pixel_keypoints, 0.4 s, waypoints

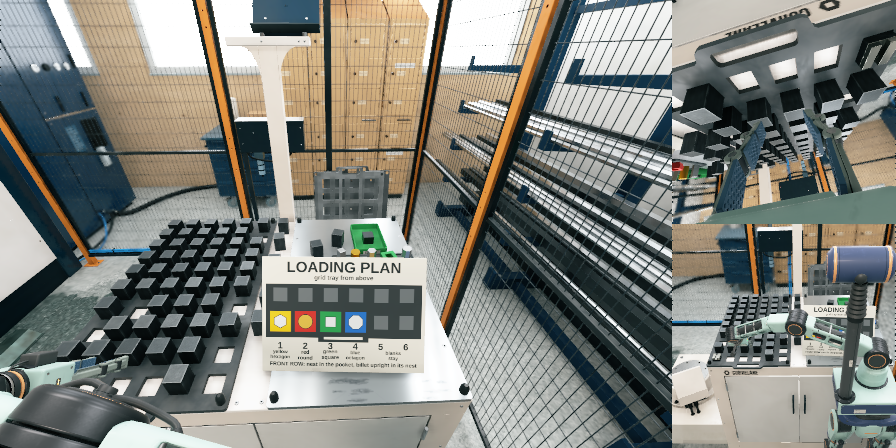R -527 317 607, -2 27 96, -100 3 -2, 63. Base. Camera 708, 0 -84 -54

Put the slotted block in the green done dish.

R211740500284714500247716500 B500500500
